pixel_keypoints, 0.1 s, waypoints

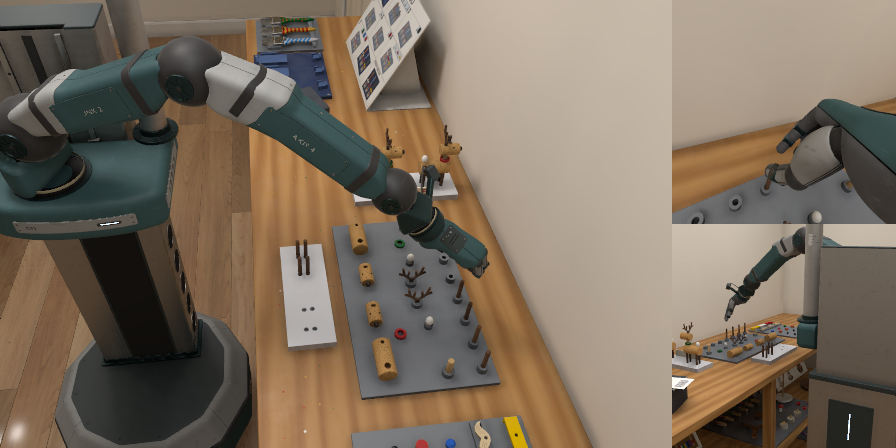R 243 73 1015, 27 40 87, 76 47 -45, 9, tips 15 30 124, 15 64 125, 6 43 74. Base. Camera 1707, 2 -71 -71

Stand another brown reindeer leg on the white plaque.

R620549535620576530630586533t500500500i499501500m500500500 B501500500
